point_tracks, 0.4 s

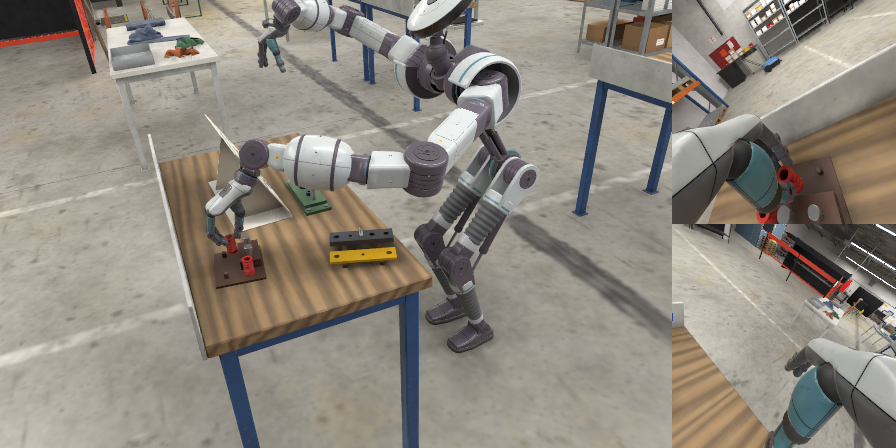R -256 -635 2164, 8 86 51, -64 -35 69, 119, tips 21 -14 152, 30 130 154, 6 130 155. L -301 33 1519, 8 85 52, 85 -33 41, 21, tips 21 -36 153, 34 -78 155, 9 -78 154. Base. Camera 894, -8 -85 -52
0: (267.0, 33.8, 2.103)
1: (281.1, 67.4, 2.116)
2: (261.9, 62.3, 2.211)
3: (0.021, -0.014, 0.152)
4: (0.030, 0.130, 0.154)
5: (0.006, 0.130, 0.155)
10: (219.9, 197.3, 1.457)
11: (235.0, 232.2, 1.527)
12: (221.4, 237.1, 1.511)
13: (0.021, -0.036, 0.153)
14: (0.034, -0.078, 0.155)
15: (0.009, -0.078, 0.154)
base: (0.000, 0.000, 0.000)

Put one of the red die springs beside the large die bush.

0: (267.0, 33.8, 2.103)
1: (281.1, 67.3, 2.116)
2: (261.9, 62.3, 2.212)
10: (235.8, 169.8, 1.483)
11: (247.4, 206.3, 1.549)
12: (238.9, 209.0, 1.539)
13: (0.023, -0.052, 0.149)
14: (0.033, -0.069, 0.152)
15: (0.008, -0.070, 0.151)
